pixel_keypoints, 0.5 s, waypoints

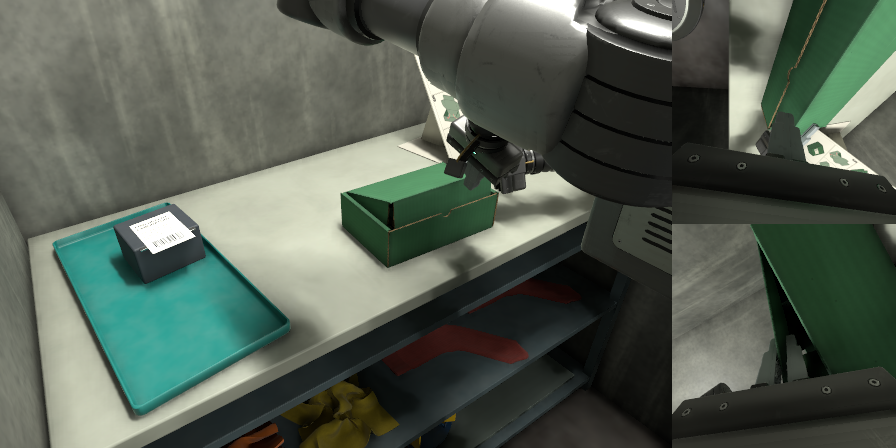R 239 -100 912, -98 21 2, 21 93 32, 9. L 235 -74 810, 8 47 88, -58 -70 42, 0. Base. Camera 523, -4 -84 -54

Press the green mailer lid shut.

R680404501620417502621433500 L613327547595413516602422511 B500500500
